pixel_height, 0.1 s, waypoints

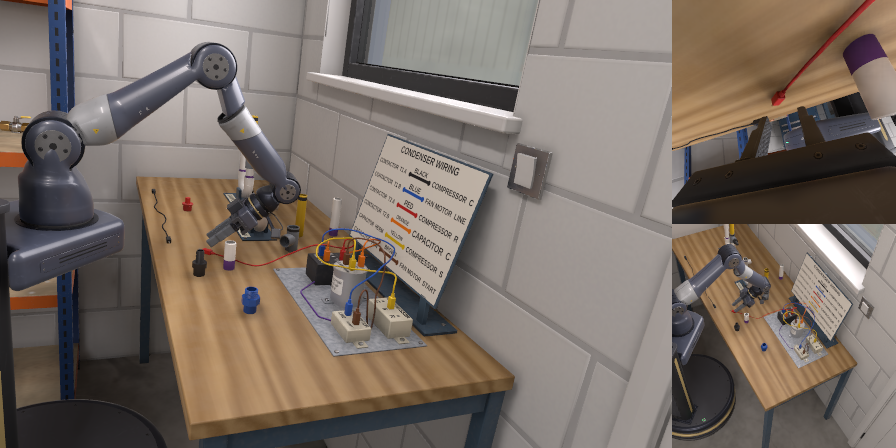R -254 473 1279, -75 65 -16, 21 0 -98, 40. Base. Camera 517, 4 30 95, 99 -12 0

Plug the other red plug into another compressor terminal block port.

R211238041500500500500 B500500500
